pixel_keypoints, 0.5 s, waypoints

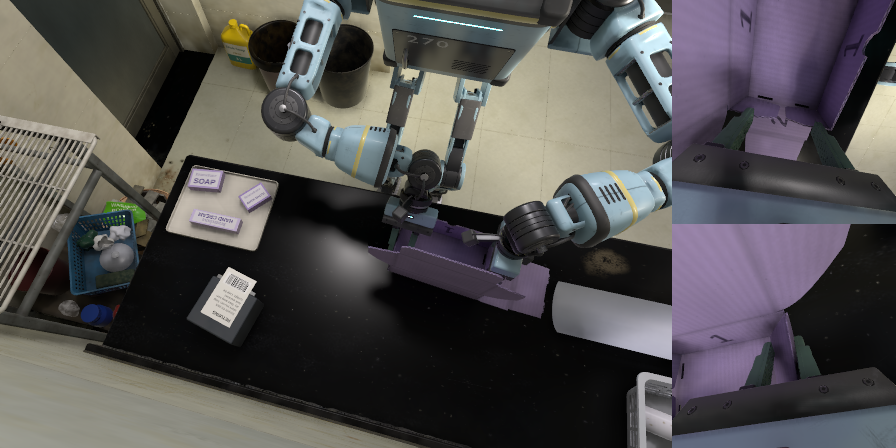R 147 65 931, -17 86 49, -94 -29 18, 29. L 346 86 877, 5 39 92, 35 -87 35, 81. Base. Camera 941, -5 -38 -92

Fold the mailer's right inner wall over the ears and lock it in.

R573474505568544506552536504 L673532509659527509648592508 B500500500
